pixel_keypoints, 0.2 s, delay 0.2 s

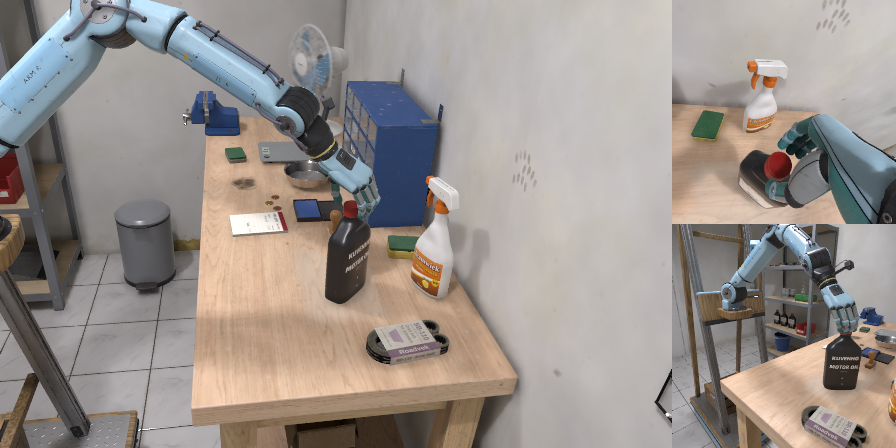R 35 -48 1157, -1 69 72, 94 25 -23, 44, tips 15 17 124, 21 76 126, 4 76 125, -12 77 122, -28 79 109. Camera 1649, 6 -86 -50

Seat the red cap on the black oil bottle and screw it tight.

R516402495502459498529468501t500500500i500500500m500500500l500500500
